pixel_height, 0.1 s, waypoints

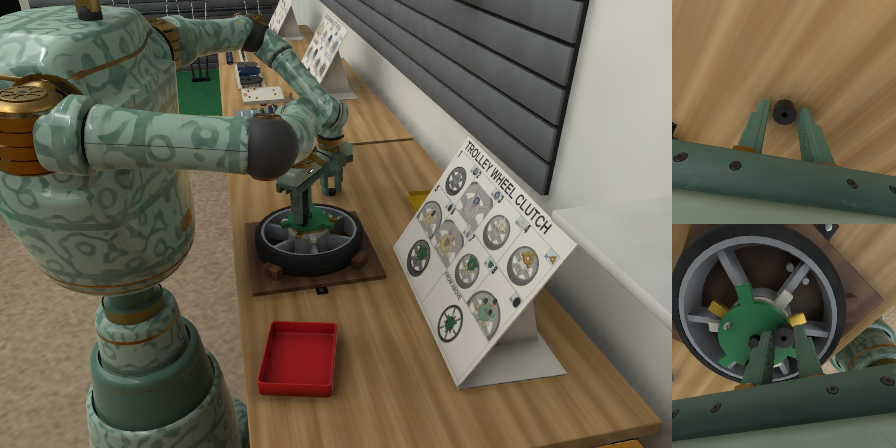R -79 574 1003, -1 100 0, -46 0 -89, 22. L -20 671 1308, 0 100 -1, 82 0 58, 32. Base. Camera 679, -1 51 86, 100 1 0

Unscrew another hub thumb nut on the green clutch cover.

R301213105501420499478 L331188008500500500500 B500500500
